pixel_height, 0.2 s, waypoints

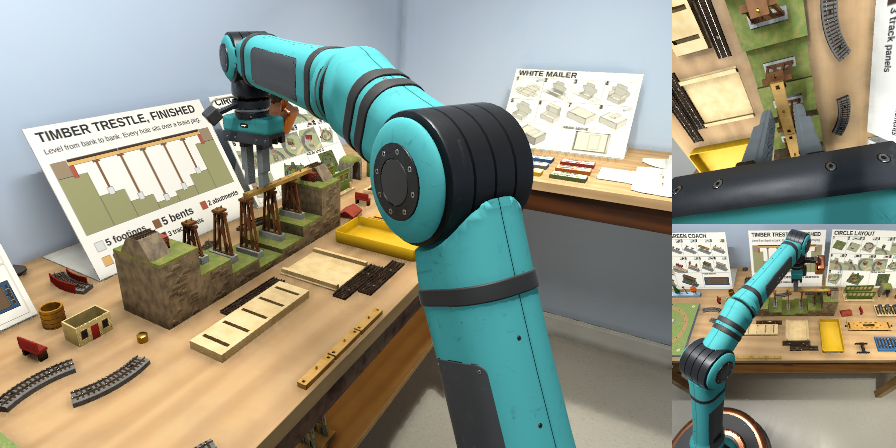R -154 285 924, 0 100 0, -84 0 54, 23. Base. Camera 445, 0 38 92, 100 1 0

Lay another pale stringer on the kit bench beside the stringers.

R256185146500500500500 B500500500
